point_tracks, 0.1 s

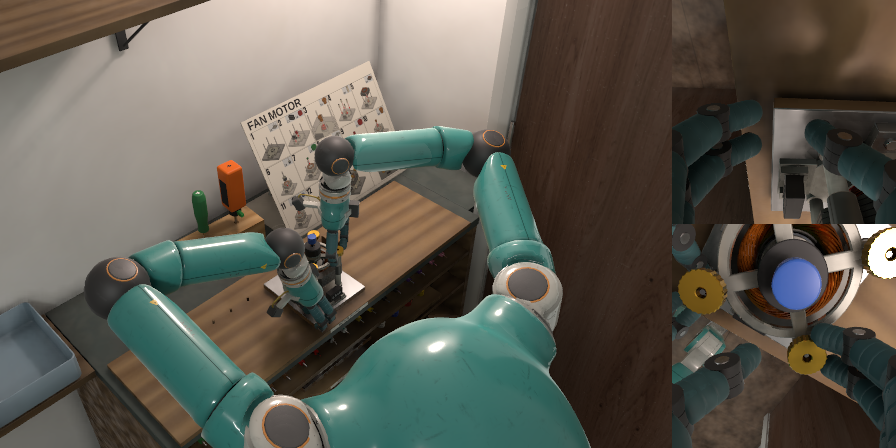R -1 57 1359, 1 76 65, 15 -64 75, 34, tips 0 -23 146, 12 25 147, -12 31 148. L -44 181 1352, 20 59 78, -70 -47 54, 26, tips 0 22 145, 12 -21 146, -12 -22 146. Base. Camera 1046, -1 -77 -64
0: (334.0, 204.9, 1.281)
1: (332.4, 260.4, 1.338)
2: (336.5, 242.6, 1.379)
3: (0.000, -0.023, 0.146)
4: (0.012, 0.025, 0.147)
5: (-0.012, 0.031, 0.148)
10: (298.9, 281.9, 1.258)
11: (305.4, 307.1, 1.364)
12: (321.2, 319.6, 1.340)
13: (0.000, 0.022, 0.145)
14: (0.012, -0.021, 0.146)
15: (-0.012, -0.022, 0.146)
base: (0.000, 0.000, 0.000)

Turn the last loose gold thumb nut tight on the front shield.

0: (345.5, 200.4, 1.294)
1: (344.0, 254.7, 1.353)
2: (347.3, 239.5, 1.389)
4: (0.012, 0.021, 0.147)
5: (-0.012, 0.020, 0.146)
10: (298.4, 286.6, 1.265)
11: (304.9, 312.6, 1.370)
12: (321.5, 325.4, 1.343)
13: (0.000, 0.024, 0.147)
15: (-0.012, -0.021, 0.146)
